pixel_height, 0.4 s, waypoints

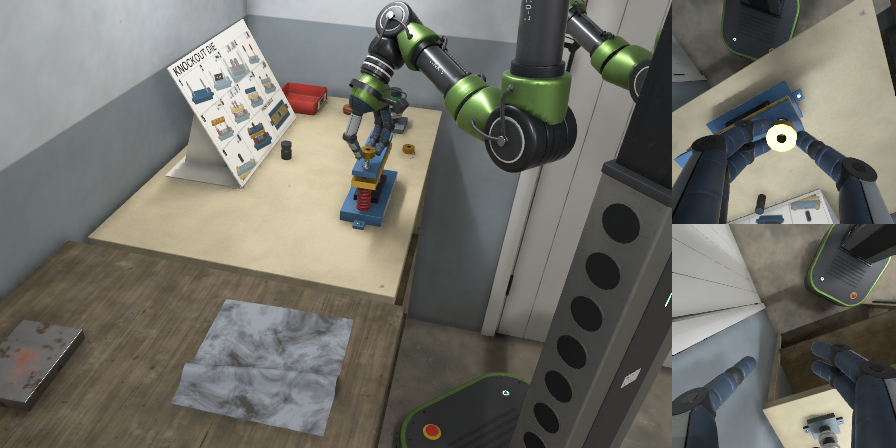R 532 504 1417, 0 100 0, -50 0 -87, 60, tips 0 -39 145, 12 38 146, -12 38 146. L 81 508 1023, 1 100 1, -74 1 -67, 23, tips 0 20 145, 12 -22 147, -12 -20 146. Base. Camera 671, 2 56 83, 100 -4 0

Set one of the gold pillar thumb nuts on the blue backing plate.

R533084167500500500501t500500500i500500500m500500500 L366148163500500500485t500488496i500511497m500508497 B500500500
